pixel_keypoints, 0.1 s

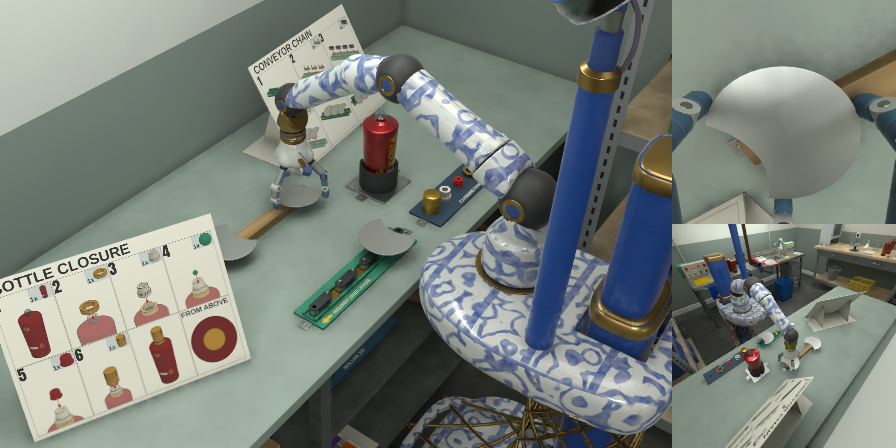R -97 -81 2001, 1 78 63, -99 -7 10, 121, tips 0 -72 147, 59 34 146, -58 33 146. Base. Camera 1253, 0 -77 -64

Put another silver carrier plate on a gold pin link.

R457387500485450500434445499t500506502i490495503m509496502 B500500500
